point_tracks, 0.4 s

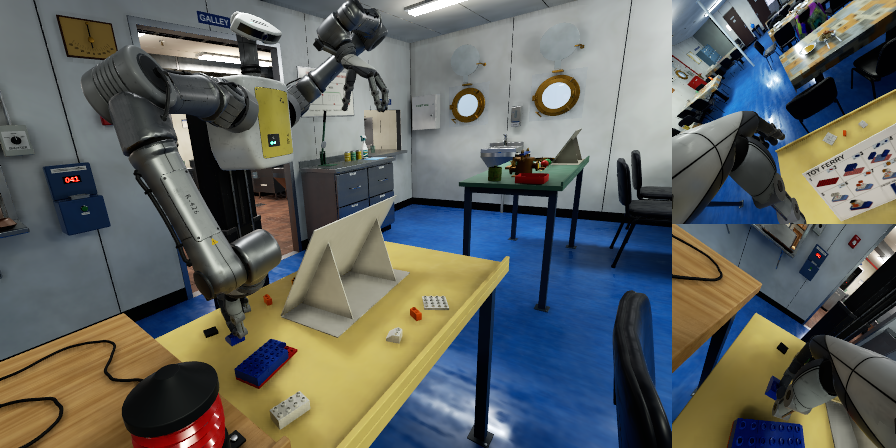R -215 233 717, 5 96 29, -63 -19 75, 0, tips 18 43 122, 19 58 124, 7 48 69, -11 46 62. L 76 -346 982, 0 94 34, -86 -17 48, 104, tips 9 10 133, 25 -112 135, 6 -113 135, -11 -113 131. Base. Camera 477, -8 -96 -27
0: (227.5, 280.6, 0.683)
1: (237.3, 333.1, 0.709)
2: (233.5, 329.1, 0.724)
3: (0.018, 0.043, 0.122)
4: (0.019, 0.058, 0.124)
5: (0.007, 0.048, 0.069)
6: (-0.011, 0.046, 0.062)
10: (361.6, 60.7, 0.941)
11: (342.3, 105.6, 1.012)
12: (380.0, 105.7, 0.953)
13: (0.009, 0.010, 0.133)
14: (0.025, -0.112, 0.135)
15: (0.006, -0.113, 0.135)
16: (-0.011, -0.113, 0.131)
base: (0.000, 0.000, 0.000)

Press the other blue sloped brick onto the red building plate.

0: (242.3, 278.4, 0.685)
1: (250.8, 331.2, 0.711)
2: (250.7, 326.0, 0.729)
3: (0.019, 0.050, 0.119)
4: (0.020, 0.051, 0.120)
5: (0.007, 0.049, 0.068)
6: (-0.011, 0.047, 0.061)
10: (361.5, 60.7, 0.942)
11: (342.3, 105.6, 1.012)
12: (379.9, 105.7, 0.953)
